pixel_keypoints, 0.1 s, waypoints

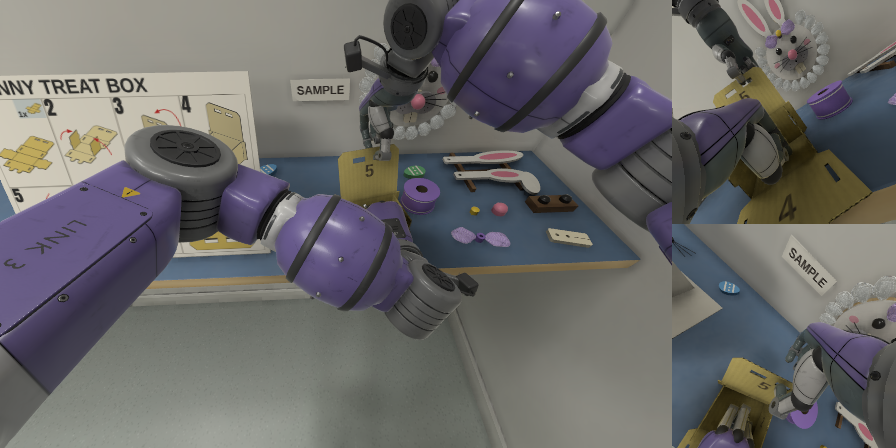R 70 -126 467, 5 82 57, -21 -55 81, 25, tips 17 17 106, 17 70 107, 6 44 74, -10 40 65. L 88 10 502, -7 14 99, 12 98 -13, 0, tips 21 -44 81, 18 -42 122, 6 -44 74, -10 -40 66. Base. Head 1 49. Camera 397, 0 -66 -75

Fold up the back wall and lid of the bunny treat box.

R550275408548400442541387433t501505500i500500500m500500499r500500500 L568484403546510426545494427t500500500i501504498m500500500r500500500 B500500500 E496499
